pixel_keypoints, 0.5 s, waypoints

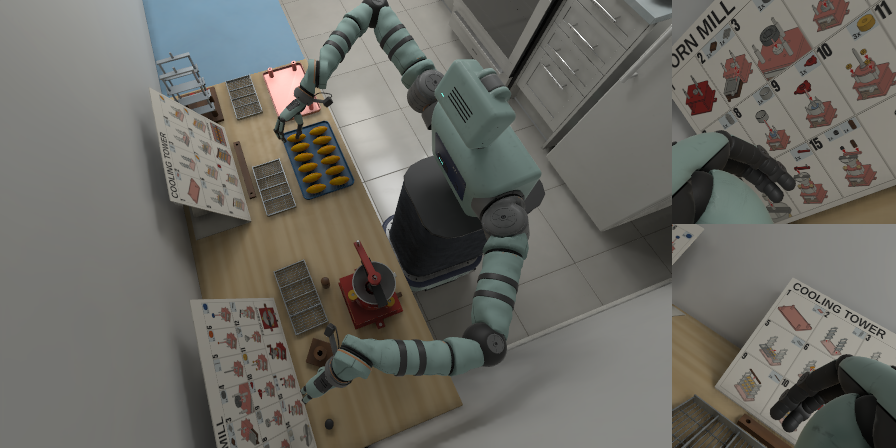R -142 -272 1059, -4 73 68, -89 28 -36, 31, tips 13 18 104, 18 61 105, 4 61 105. L -46 385 824, -5 37 93, 73 -62 28, 42, tips 13 -12 104, 18 -66 105, 3 -67 106. Base. Camera 1047, -3 -39 -92

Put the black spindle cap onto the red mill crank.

R452314500463367502445373498t500500500i500500500m500499500 L489810558501780550483814549t500501500i500500500m500500500 B500500500
